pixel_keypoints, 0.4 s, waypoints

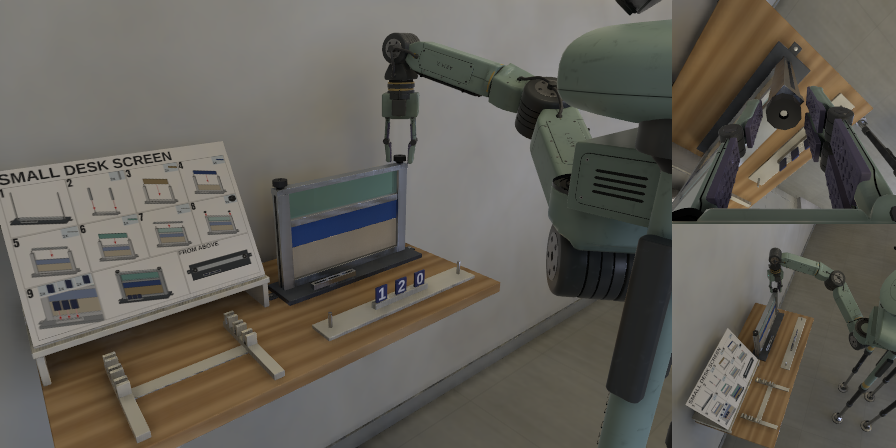R 157 -171 1169, 3 94 34, 97 5 -23, 41. Base. Camera 1310, -3 -94 -34

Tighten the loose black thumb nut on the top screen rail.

R563321500553398480572393520 B500500500
